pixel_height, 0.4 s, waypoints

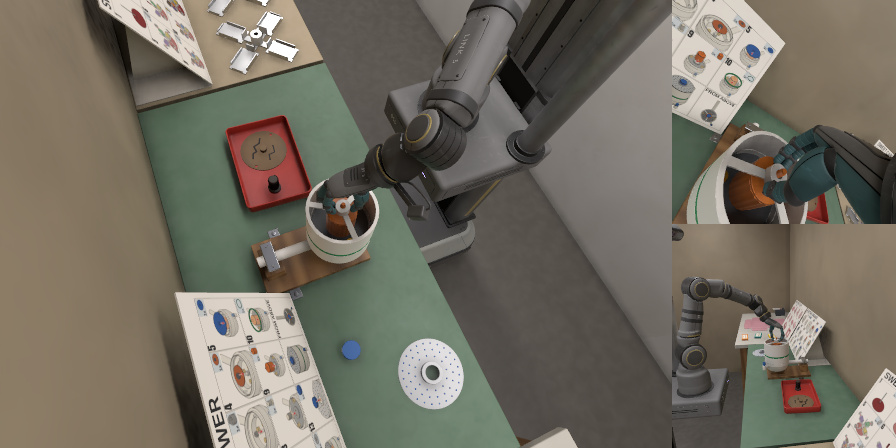R 44 604 280, 0 100 0, -100 0 1, 23, tips 13 20 105, 19 55 106, 5 57 106. Base. Camera 804, 5 92 38, 100 -5 0

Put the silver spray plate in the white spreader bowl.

R352207236501501499532t500485499i500518500m500517500 B500500500
